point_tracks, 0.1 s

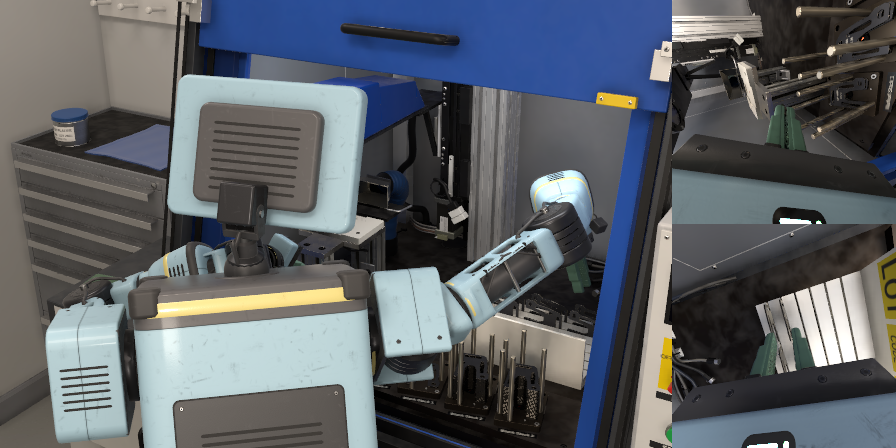R 511 125 2007, 29 93 23, -60 37 -71, 22. L -76 90 1944, 41 12 90, -49 86 11, 2. Base. Camera 1083, -2 -91 -41
0: (566.6, 229.4, 1.980)
1: (584.7, 278.7, 2.022)
2: (576.1, 287.0, 1.992)
10: (268.8, 262.8, 1.835)
11: (294.4, 272.1, 1.945)
12: (299.8, 262.7, 1.943)
base: (0.000, 0.000, 0.000)

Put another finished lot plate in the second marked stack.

0: (568.3, 234.1, 1.981)
1: (588.2, 283.2, 2.020)
2: (579.0, 291.6, 1.991)
10: (268.7, 262.7, 1.835)
11: (294.6, 271.5, 1.945)
12: (299.5, 262.9, 1.943)
